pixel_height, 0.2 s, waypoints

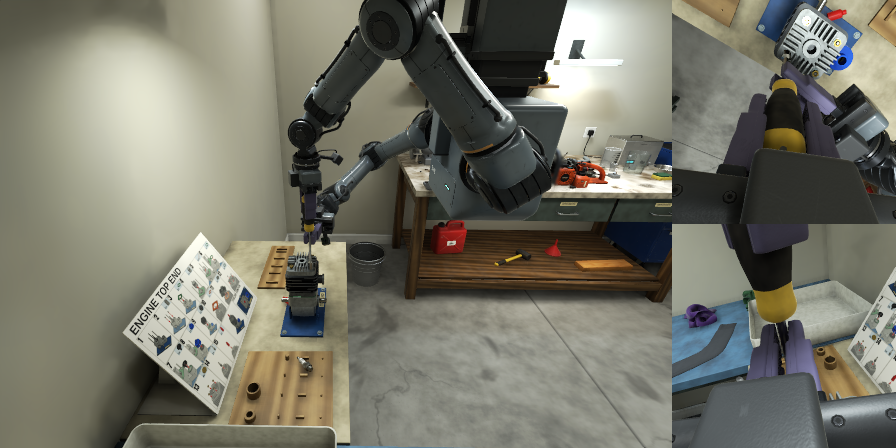R -71 465 808, -19 0 -98, -98 0 19, 9. L -72 382 806, 0 100 -2, -34 1 94, 30. Base. Camera 772, 0 46 89, 100 0 0

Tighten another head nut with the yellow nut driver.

R309237307500500500498 L307210390501547500491 B500500500
